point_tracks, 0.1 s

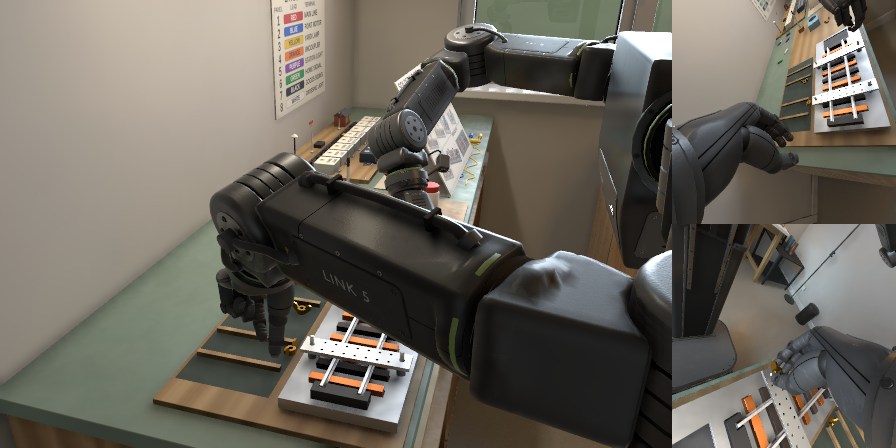R 133 65 879, 0 91 41, 29 40 -87, 6, tips 13 30 104, 20 49 106, 4 48 105, -9 36 47, -18 35 43. L -64 113 586, 0 92 40, 31 38 -87, 16, tips 13 -25 105, 20 -53 105, 5 -53 105, -9 -34 55, -18 -33 50. Base. Camera 514, 0 -91 -41
0: (428.9, 192.0, 0.830)
1: (420.2, 262.5, 0.891)
2: (427.3, 270.4, 0.868)
3: (0.013, 0.030, 0.104)
4: (0.020, 0.049, 0.106)
5: (0.004, 0.048, 0.105)
6: (-0.009, 0.036, 0.047)
7: (-0.018, 0.035, 0.043)
10: (264.8, 226.7, 0.538)
11: (274.6, 346.0, 0.570)
12: (267.1, 326.5, 0.602)
13: (0.013, -0.025, 0.105)
14: (0.020, -0.053, 0.105)
15: (0.005, -0.053, 0.105)
16: (-0.009, -0.034, 0.055)
17: (-0.018, -0.033, 0.050)
base: (0.000, 0.000, 0.000)

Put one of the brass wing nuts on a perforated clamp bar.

0: (427.1, 206.1, 0.820)
1: (418.9, 277.6, 0.878)
2: (424.8, 284.0, 0.860)
3: (0.014, 0.041, 0.100)
4: (0.019, 0.043, 0.104)
5: (0.004, 0.044, 0.103)
6: (-0.009, 0.036, 0.046)
10: (264.8, 226.5, 0.538)
11: (274.6, 345.9, 0.570)
12: (267.0, 326.4, 0.601)
14: (0.020, -0.053, 0.106)
15: (0.005, -0.054, 0.106)
16: (-0.009, -0.034, 0.054)
